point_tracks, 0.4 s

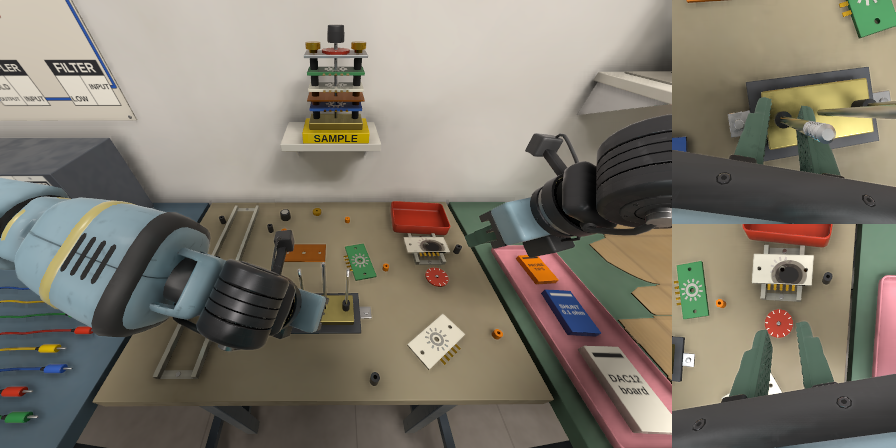R 241 22 396, -12 30 94, 96 -20 19, 24. L -56 144 440, 17 31 93, 94 23 -25, 24. Base. Head 0 43. Camera 444, 0 -73 -68
0: (552.7, 210.9, 0.283)
1: (470.1, 239.3, 0.392)
2: (492.6, 233.8, 0.400)
10: (278.7, 301.3, 0.328)
11: (315.5, 305.6, 0.435)
12: (293.5, 298.1, 0.446)
base: (0.000, 0.000, 0.000)
head: (0.001, 0.748)

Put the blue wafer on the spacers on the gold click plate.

0: (552.6, 210.9, 0.283)
1: (470.1, 239.3, 0.392)
2: (492.5, 233.8, 0.401)
10: (273.6, 304.9, 0.317)
11: (323.3, 312.0, 0.419)
12: (280.4, 297.3, 0.439)
